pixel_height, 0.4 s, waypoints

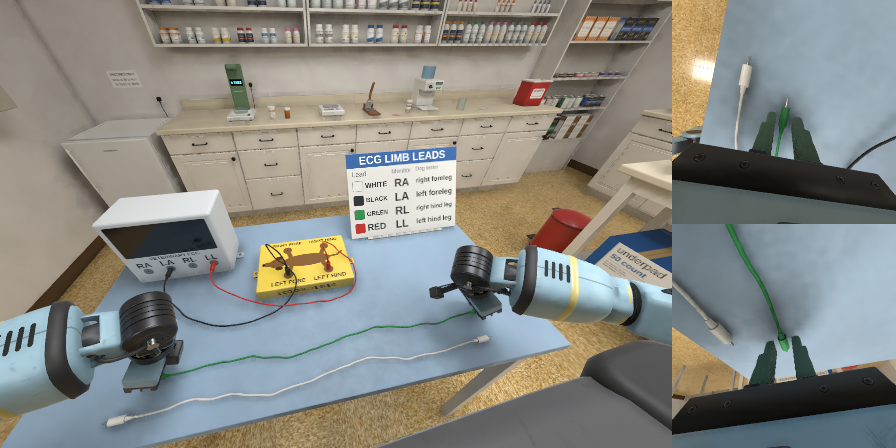R 374 546 322, 45 89 9, -21 0 98, 23. L -381 546 168, -37 93 -8, -20 0 98, 23. Base. Camera 572, 0 63 78, 100 0 0

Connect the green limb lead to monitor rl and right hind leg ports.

R475308014500500500500 L157376013500500501500 B500500500
